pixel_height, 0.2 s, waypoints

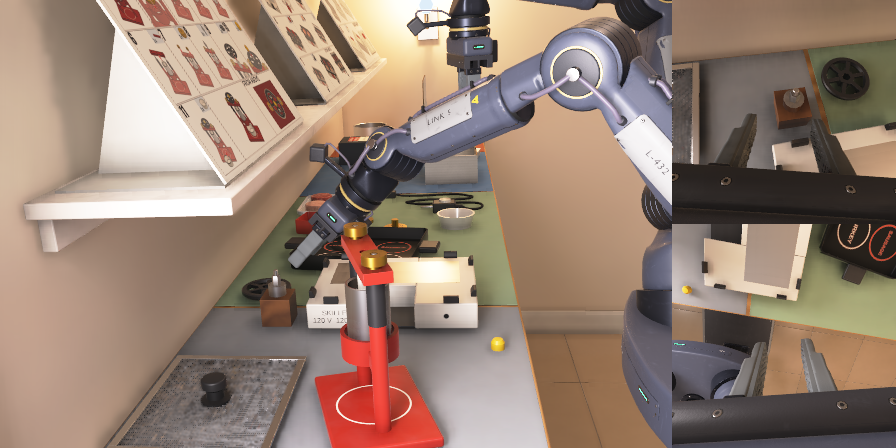R 214 181 1243, 0 100 0, -11 0 99, 32. L -73 368 1106, -65 72 26, 38 0 92, 52. Base. Camera 500, -2 28 96, 100 7 0

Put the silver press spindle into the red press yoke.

R469109319 L304254121501501501500 B500500500
